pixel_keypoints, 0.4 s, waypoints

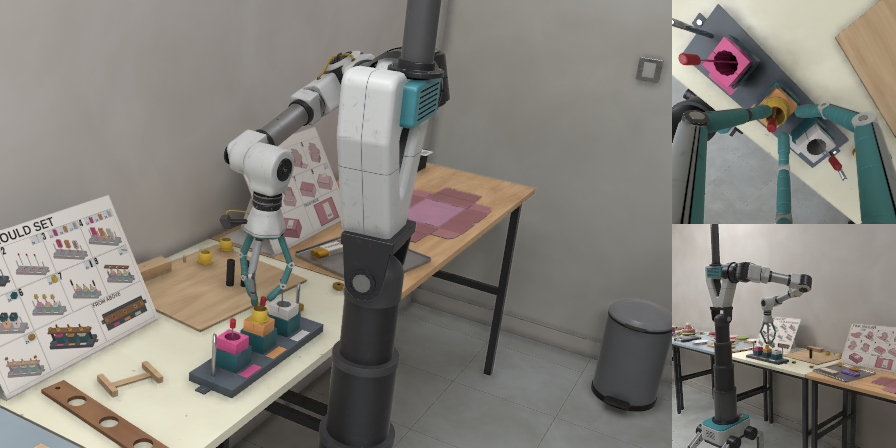R -163 153 1755, -11 93 36, 25 -32 91, 33, tips 0 -24 199, 19 11 199, -20 11 199. Base. Camera 1705, 9 -93 -35

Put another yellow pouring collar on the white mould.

R414501548404584547415568549t500497500i503502500m498502500 B500500500
